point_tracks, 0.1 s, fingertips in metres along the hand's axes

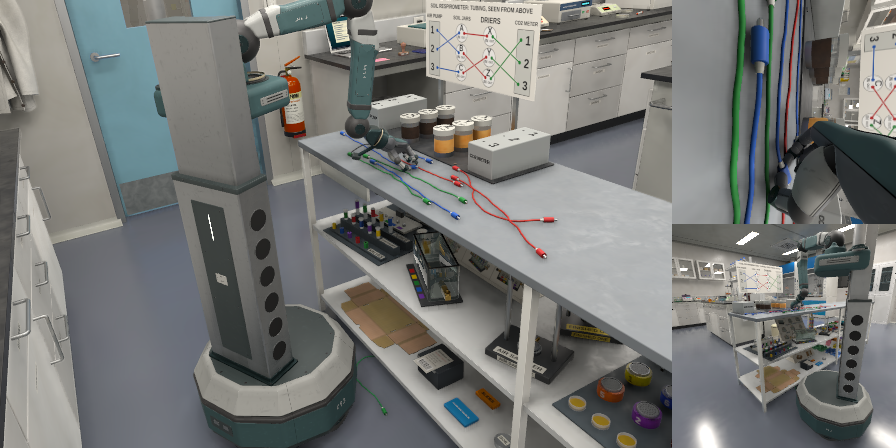R 250 -175 1738, 61 79 -6, 59 -41 70, 2, tips 18 34 106, 18 58 108, 6 43 68. Base. Camera 1437, -8 -89 -44
0: (390.0, 139.1, 1.745)
1: (411.5, 169.6, 1.731)
2: (414.9, 167.3, 1.746)
3 thumb: (0.018, 0.034, 0.106)
4 index: (0.018, 0.058, 0.108)
5 middle: (0.006, 0.043, 0.068)
base: (0.000, 0.000, 0.000)

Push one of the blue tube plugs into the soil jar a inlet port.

0: (389.9, 137.5, 1.742)
1: (411.6, 167.8, 1.728)
2: (414.6, 165.8, 1.742)
3 thumb: (0.020, 0.048, 0.099)
4 index: (0.021, 0.044, 0.100)
5 middle: (0.006, 0.044, 0.067)
